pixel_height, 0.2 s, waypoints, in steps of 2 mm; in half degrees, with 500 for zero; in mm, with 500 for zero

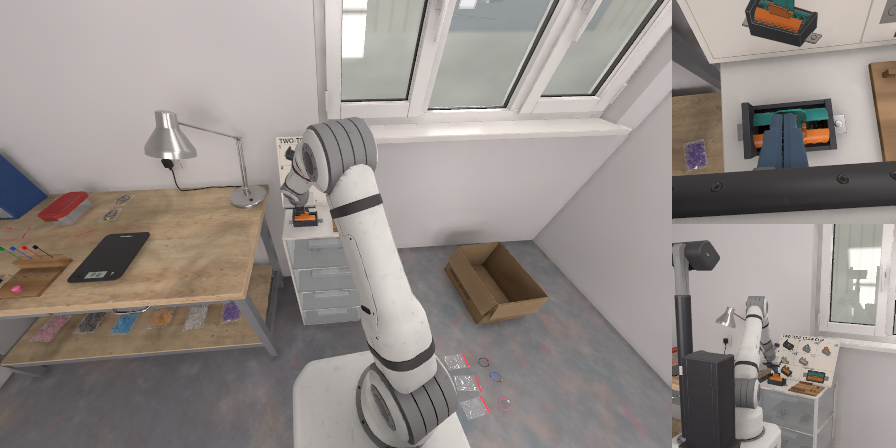R -135 593 689, -4 85 53, 100 0 7, 0. Camera 1551, 0 70 71, 100 0 0

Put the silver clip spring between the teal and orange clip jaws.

R302209476500500500502
